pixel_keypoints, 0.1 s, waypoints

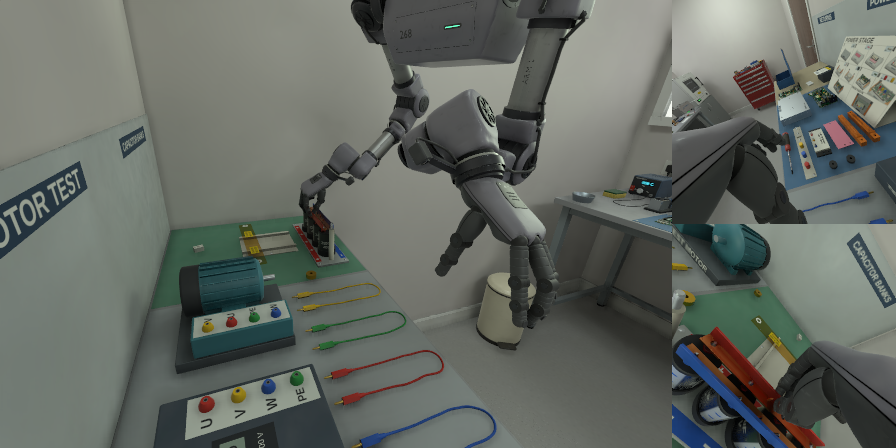R -84 -42 1087, -12 81 58, -92 13 -38, 0, tips 14 41 123, 21 53 125, 5 53 124, -12 43 56, -28 40 51. L 180 82 394, -18 94 27, -52 -33 79, 96, tips 15 12 123, 26 -105 124, 5 -106 125, -16 -106 122, -40 -102 103. Base. Camera 499, 2 -92 -39

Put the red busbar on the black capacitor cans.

R478435500478480500472481500t505530484i499483492m500487493r500500500l500500500 L674458500 B500500500
